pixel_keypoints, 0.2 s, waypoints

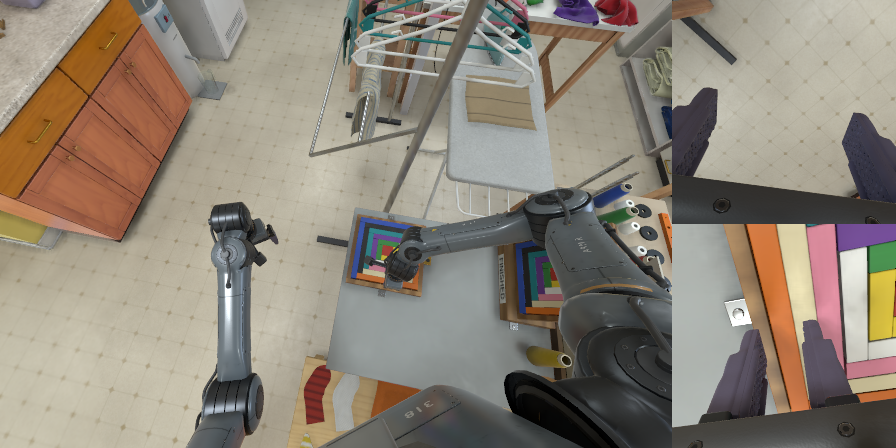R 182 189 898, 0 36 93, 19 -91 36, 29. L -229 65 763, 0 36 93, -91 38 -15, 94. Base. Camera 1863, 0 -36 -93

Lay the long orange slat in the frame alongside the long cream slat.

R551539440543572439547533457 L408511500 B500500500
